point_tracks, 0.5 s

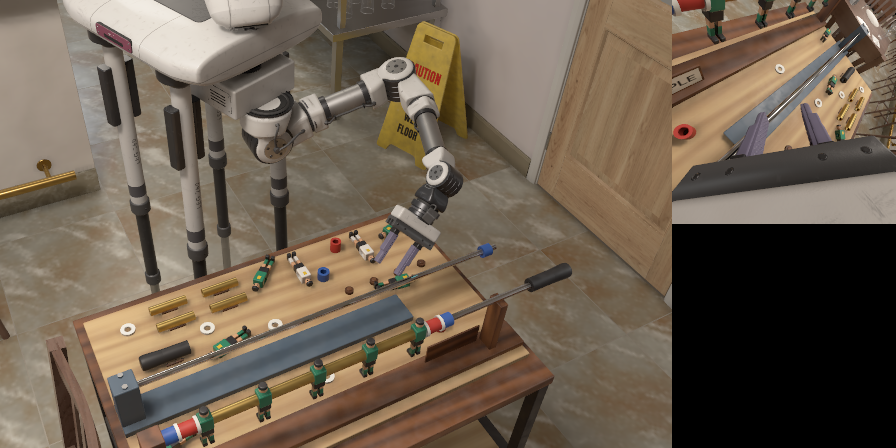R 120 88 1654, -54 84 1, -79 -51 -34, 46. Base. Camera 1371, 4 -73 -68
0: (418.3, 217.5, 1.653)
1: (400.1, 270.1, 1.666)
2: (377.3, 255.5, 1.643)
base: (0.000, 0.000, 0.000)

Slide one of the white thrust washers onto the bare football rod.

0: (386.8, 262.9, 1.579)
1: (363.0, 316.2, 1.585)
2: (340.9, 295.9, 1.607)
